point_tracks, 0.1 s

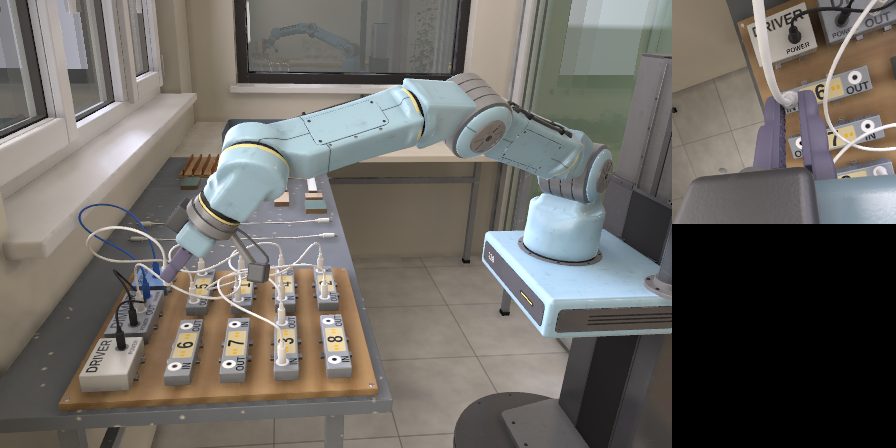R -221 63 706, -63 71 31, 3 -37 93, 10. Camera 500, 2 -93 -37
0: (220.8, 205.1, 0.669)
1: (166.6, 275.1, 0.692)
2: (173.9, 264.8, 0.720)

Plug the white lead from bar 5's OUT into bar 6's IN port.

0: (222.3, 239.4, 0.669)
1: (168.3, 305.6, 0.696)
2: (173.1, 297.9, 0.715)
